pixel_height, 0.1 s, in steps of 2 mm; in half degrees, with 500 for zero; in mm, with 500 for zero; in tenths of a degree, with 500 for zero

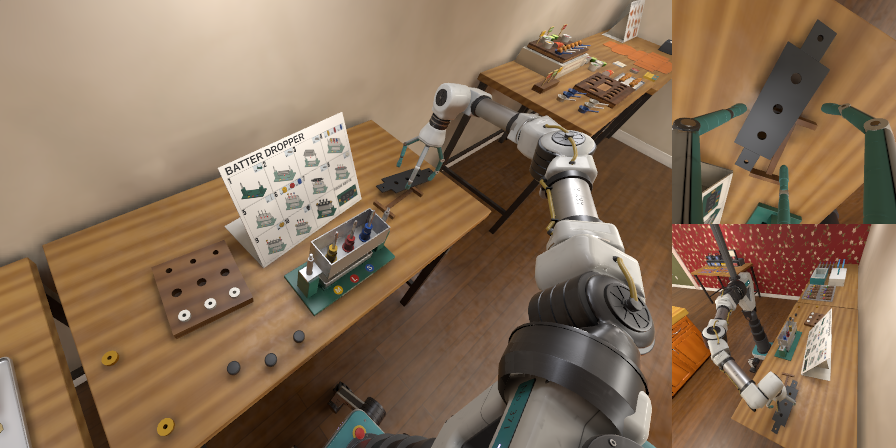R 374 706 816, -8 99 -8, 58 -2 -81, 128, tips 0 -70 200, 61 35 200, -61 35 200. Base. Camera 1627, 11 78 62, 99 -13 0

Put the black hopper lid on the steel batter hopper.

R412175456501501500501t500500500i500500500m500500500 B500500500
